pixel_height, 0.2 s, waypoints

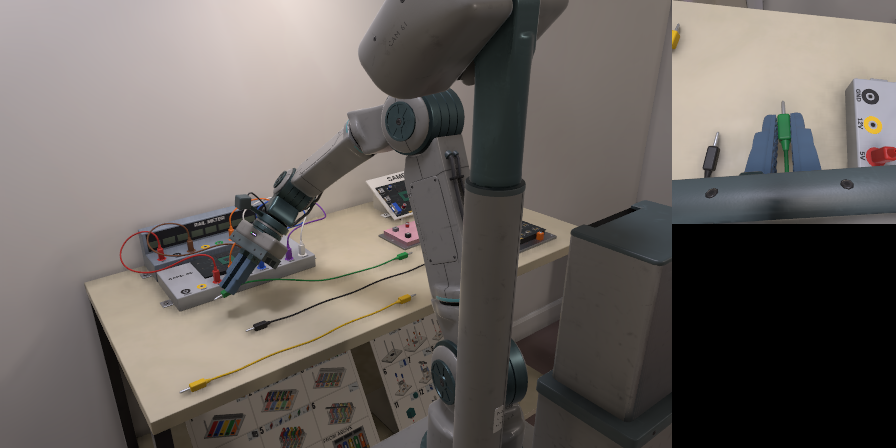R -228 504 919, -59 68 -43, -67 -10 74, 11. Base. Camera 570, -2 39 92, 100 5 0

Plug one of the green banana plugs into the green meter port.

R227269092514489495489
